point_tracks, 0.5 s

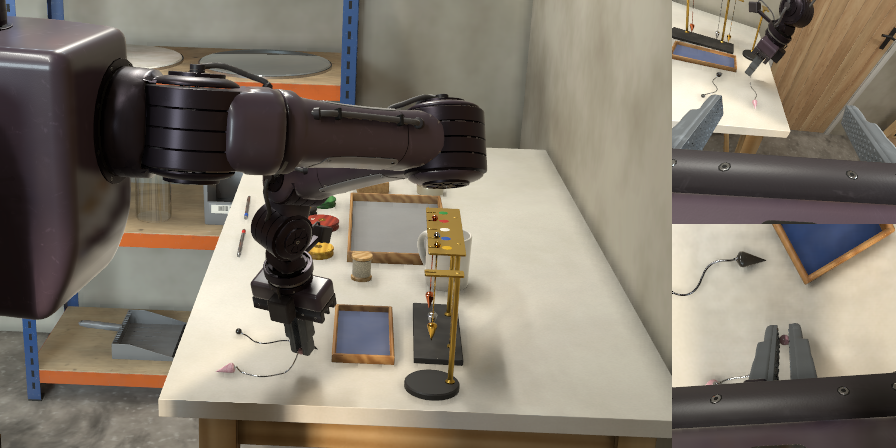R -50 176 1613, 11 81 58, 89 18 -42, 9. L -420 -16 1608, 92 30 -24, -26 3 -97, 110. Camera 750, 3 -94 -33
0: (289.8, 279.5, 1.544)
1: (292.7, 340.9, 1.619)
2: (309.7, 345.2, 1.607)
10: (-22.0, 188.1, 1.636)
11: (24.1, 213.2, 1.545)
12: (69.4, 211.0, 1.670)

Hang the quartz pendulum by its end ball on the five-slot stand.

0: (235.1, 217.4, 1.508)
1: (241.1, 283.1, 1.583)
2: (256.7, 286.5, 1.573)
10: (-22.4, 188.1, 1.636)
11: (23.7, 213.2, 1.545)
12: (69.1, 211.0, 1.670)
